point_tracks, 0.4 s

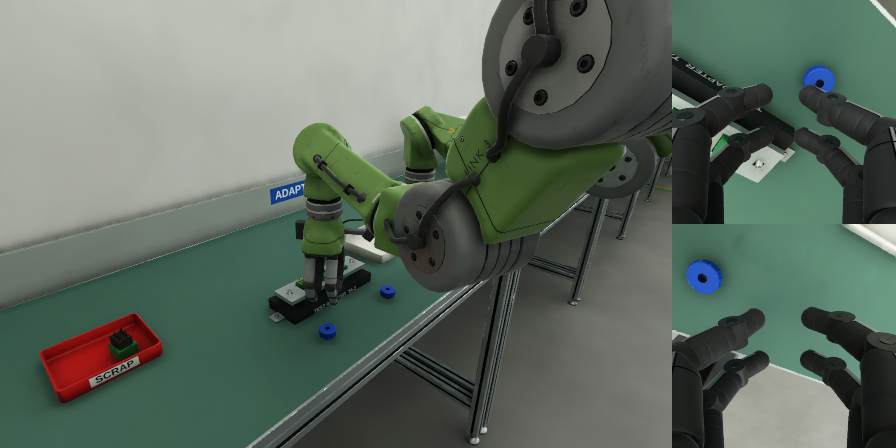R 167 55 838, 1 92 39, 32 -38 87, 25, tips 19 -21 146, 18 21 146, -18 20 146, -18 -20 146. L -19 121 703, 0 92 40, -17 39 -90, 18, tips 18 18 146, 18 -16 145, -18 -16 145, -18 16 145. Base. Camera 459, 0 -92 -39
0: (416.9, 195.9, 0.791)
1: (411.1, 253.3, 0.819)
2: (414.2, 244.1, 0.858)
3: (0.019, -0.021, 0.146)
4: (0.018, 0.021, 0.146)
5: (-0.018, 0.020, 0.146)
6: (-0.018, -0.020, 0.146)
10: (323.6, 229.7, 0.655)
11: (322.3, 296.2, 0.685)
12: (326.5, 284.5, 0.720)
13: (0.018, 0.018, 0.146)
14: (0.018, -0.016, 0.145)
15: (-0.018, -0.016, 0.145)
16: (-0.018, 0.016, 0.145)
base: (0.000, 0.000, 0.000)

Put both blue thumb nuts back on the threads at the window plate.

0: (393.4, 217.6, 0.752)
1: (390.9, 277.4, 0.779)
2: (389.7, 266.3, 0.820)
5: (-0.018, 0.021, 0.146)
10: (324.5, 248.6, 0.634)
11: (331.4, 316.7, 0.663)
12: (319.5, 303.4, 0.699)
13: (0.018, 0.020, 0.147)
14: (0.018, -0.020, 0.147)
15: (-0.018, -0.021, 0.147)
16: (-0.018, 0.020, 0.147)
